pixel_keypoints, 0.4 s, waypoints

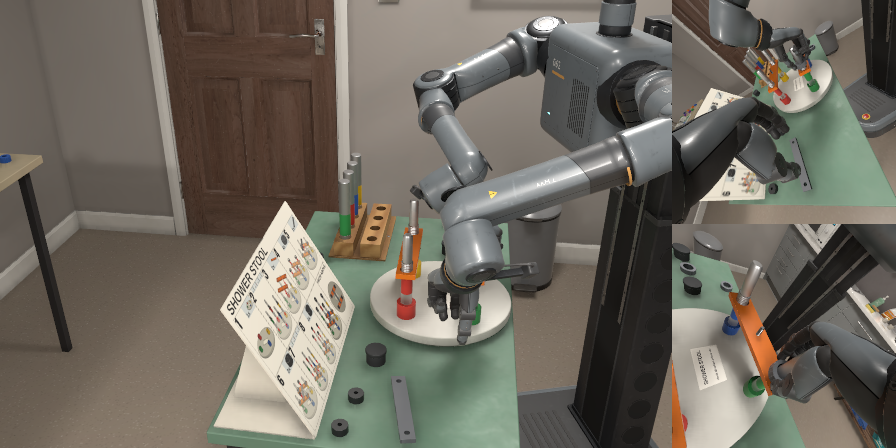R 286 77 1446, 1 89 46, 89 -22 40, 31, tips 16 24 124, 26 70 125, 6 72 125, -13 40 66. L 199 165 1157, 3 89 45, 16 44 -88, 51, tips 17 -13 124, 27 -80 125, 6 -80 124, -13 -40 67. Base. Camera 916, -3 -89 -46

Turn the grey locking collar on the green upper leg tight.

R640478501628554510644556490t505536486i498480494m500480492r500500495 L622553500625667498611628502t500500500i500500500m500500500r500500499 B500500500
